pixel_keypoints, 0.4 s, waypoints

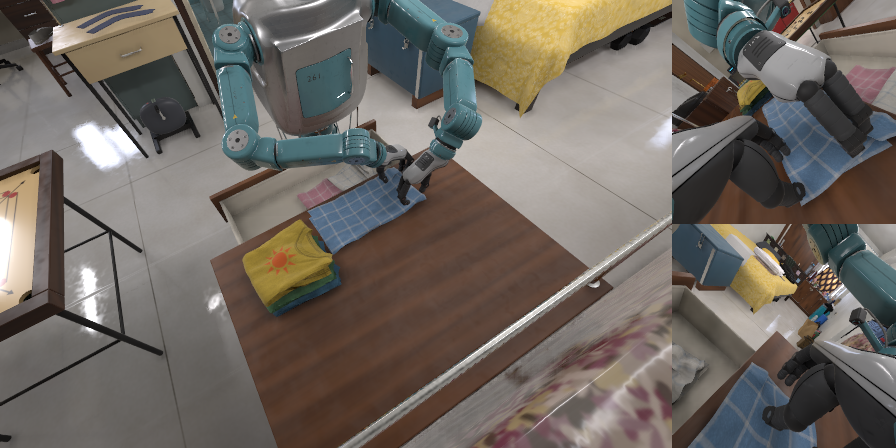R 169 -146 909, 22 52 83, 83 -54 11, 43, tips 15 18 124, 21 75 125, 4 76 125. L 215 -84 864, 11 58 81, 85 -47 22, 43, tips 15 -18 124, 21 -75 125, 4 -76 125. Base. Camera 1430, -12 -58 -81

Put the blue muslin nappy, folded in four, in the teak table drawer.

R550390511547440513566420509t500500500i500500500m500500500 L580414518586452517566469514t500500500i500500500m500500500 B499500500
